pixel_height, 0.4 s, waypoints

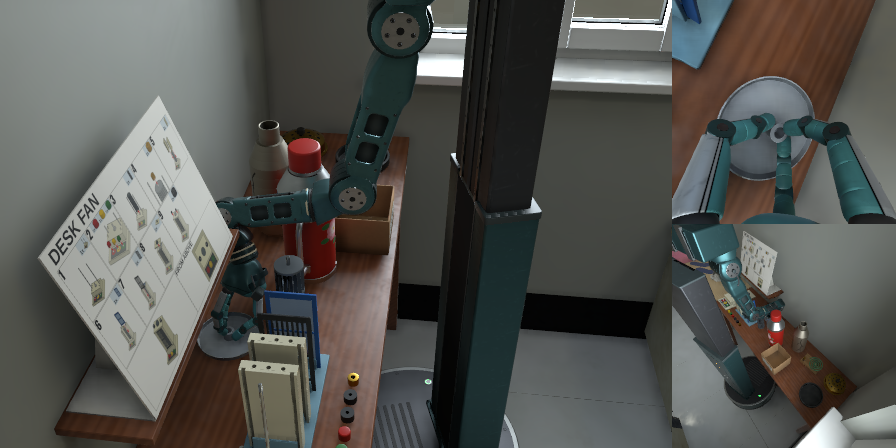R -253 1069 1063, -33 84 -43, -94 -28 19, 16, tips 0 -21 152, 7 4 146, -17 10 151. Base. Camera 1094, -2 60 80, 100 3 0

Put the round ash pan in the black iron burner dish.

R225328030500500500485t500510496i498499499m512494494 B500500500
